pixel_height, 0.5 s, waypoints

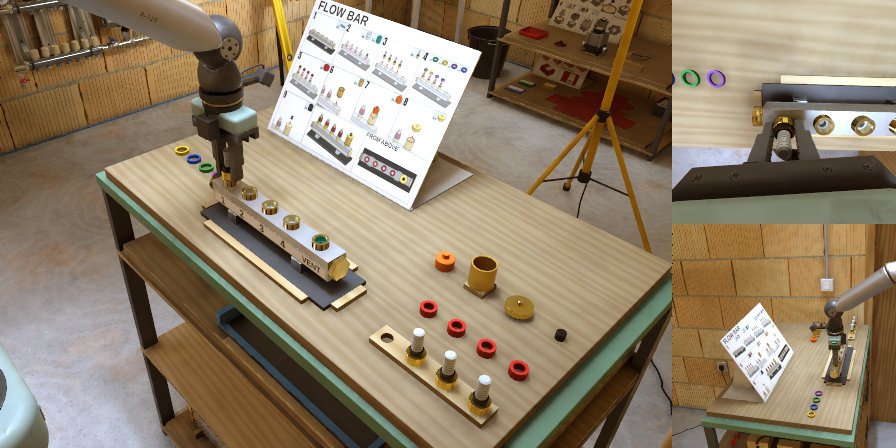R -172 550 895, 0 100 0, 76 0 -65, 26. Base. Camera 668, 1 59 80, 100 -2 0

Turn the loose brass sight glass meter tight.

R228169119500498500513 B500500500
